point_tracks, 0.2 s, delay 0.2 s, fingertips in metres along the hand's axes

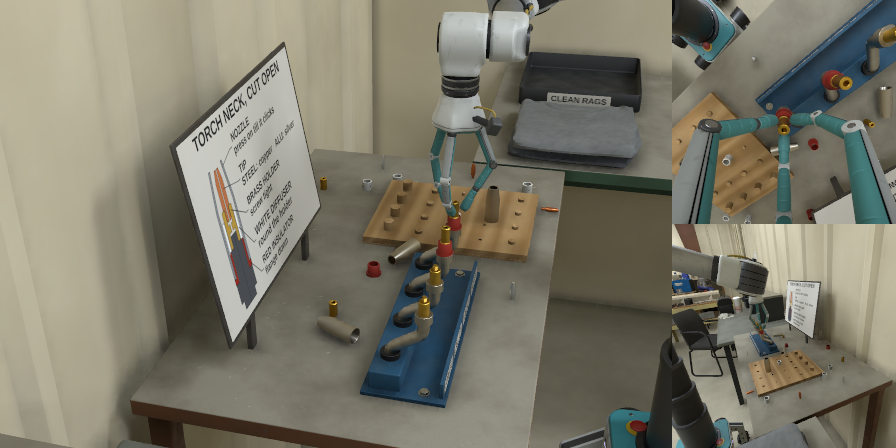R 202 -32 1509, 2 88 48, -100 6 -6, 19, tips 0 -15 199, 14 8 200, -14 8 200. Base. Camera 869, -2 -88 -48
0: (456.8, 139.0, 1.452)
1: (465.1, 203.6, 1.511)
2: (442.5, 205.0, 1.508)
3 thumb: (0.000, -0.015, 0.199)
4 index: (0.014, 0.008, 0.200)
5 middle: (-0.014, 0.008, 0.200)
base: (0.000, 0.000, 0.000)

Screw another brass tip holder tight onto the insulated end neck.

0: (456.5, 138.9, 1.452)
1: (456.0, 199.1, 1.526)
2: (451.3, 209.3, 1.493)
4 index: (0.014, 0.008, 0.199)
